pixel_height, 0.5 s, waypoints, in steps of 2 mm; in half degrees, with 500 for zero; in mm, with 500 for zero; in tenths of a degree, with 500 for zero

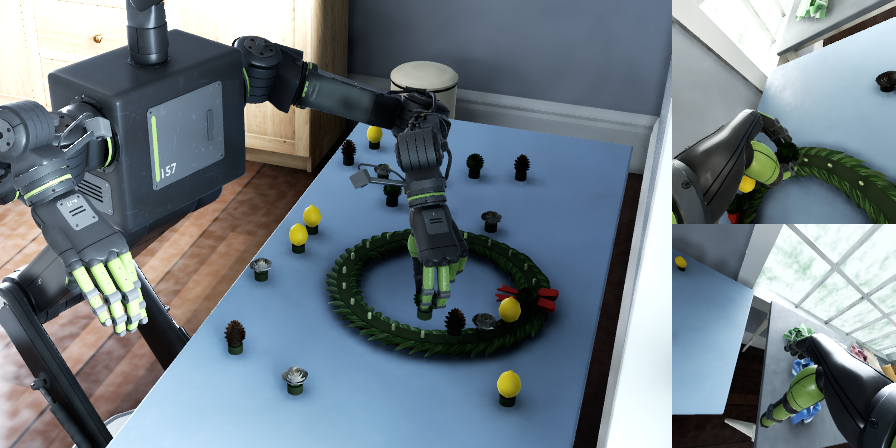R -268 699 1028, 0 100 0, 78 0 -63, 96, tips 15 -12 123, 21 106 124, 4 106 125, -13 107 122, -28 104 102. L 153 891 1334, 0 100 0, -27 0 96, 27, tips 15 -26 124, 24 -68 125, 5 -69 125, -10 -43 56, -22 -42 51. Base. Camera 1775, 1 50 87, 100 -2 0

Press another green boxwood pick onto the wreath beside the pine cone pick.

R103298538500500500500 L424310426500500500485t502472491i497515496m500513495r500500500l500500500 B500500500
